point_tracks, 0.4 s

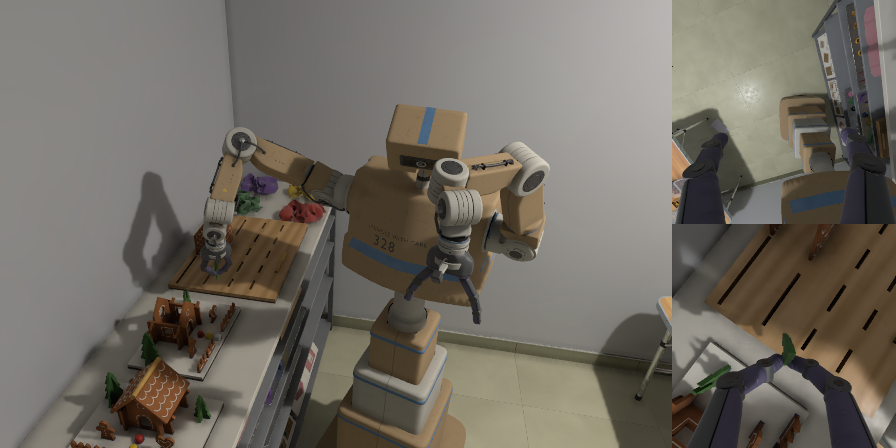R -385 154 1661, -16 63 76, 93 -17 34, 1, tips 0 -8 145, 0 10 146. L 222 171 1076, -3 86 52, -88 -26 39, 126, tips 0 75 146, 0 -74 147. Base. Camera 1094, 3 -86 -51
0: (215.0, 248.9, 1.569)
1: (212.3, 271.5, 1.657)
2: (218.9, 270.2, 1.664)
3: (0.000, -0.008, 0.145)
4: (0.000, 0.010, 0.146)
10: (449.4, 257.9, 1.014)
11: (408.5, 294.0, 1.104)
12: (475.9, 316.7, 1.047)
13: (0.000, 0.075, 0.146)
14: (0.000, -0.074, 0.147)
base: (0.000, 0.000, 0.000)

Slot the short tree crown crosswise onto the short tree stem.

0: (209.8, 248.7, 1.547)
1: (204.2, 272.9, 1.628)
2: (210.0, 270.6, 1.639)
3: (0.000, 0.004, 0.140)
4: (0.000, -0.007, 0.138)
10: (449.3, 258.0, 1.014)
11: (408.4, 294.1, 1.104)
12: (475.8, 316.8, 1.047)
